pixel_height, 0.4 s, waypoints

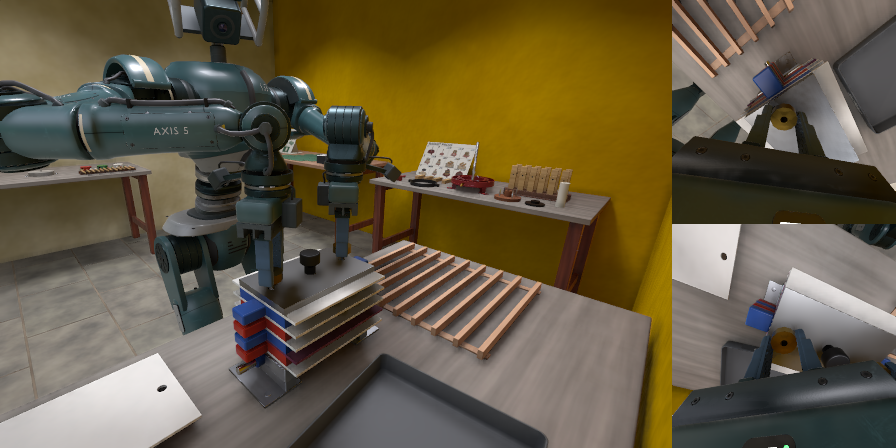R -94 224 448, -1 100 1, 17 -1 99, 32. L 15 225 557, -1 100 0, -3 0 -100, 33. Base. Camera 406, 0 31 95, 100 -2 0

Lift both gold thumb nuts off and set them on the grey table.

R269239233500495500491 L341218232500496500490
